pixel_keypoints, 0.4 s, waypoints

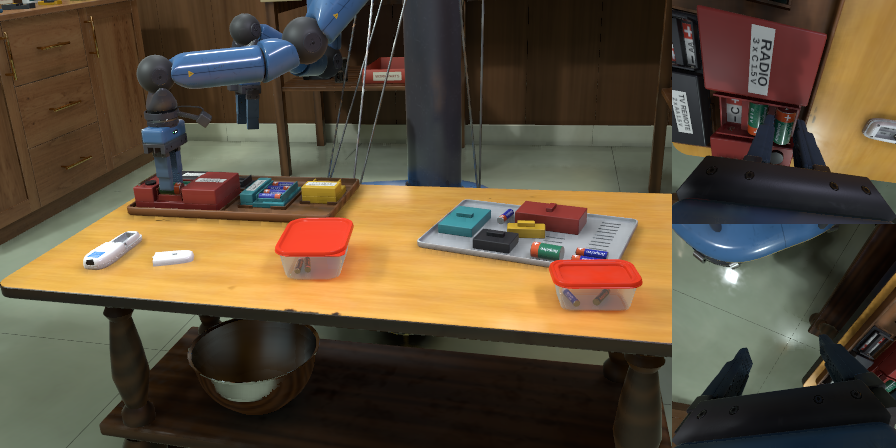R -222 -256 1824, -1 96 27, 36 25 -90, 94. L -345 -88 1522, 5 93 36, -29 36 -89, 29. Base. Camera 505, -6 -93 -36

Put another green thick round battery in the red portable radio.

R410274500 L323344489326434489337423489
